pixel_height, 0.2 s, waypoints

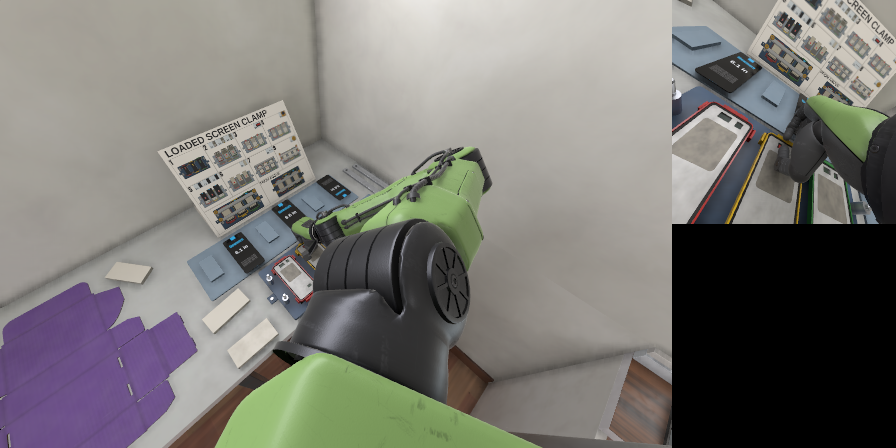R -98 669 427, -5 100 5, -67 -7 74, 3, tips 17 33 106, 18 60 108, 6 43 69, -10 41 61. Base. Head -68 53. Camera 695, 0 79 61, 100 0 0

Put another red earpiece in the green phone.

R303241046500500500501t500500500i500500500m500500503r500499502 B500500500 E501500
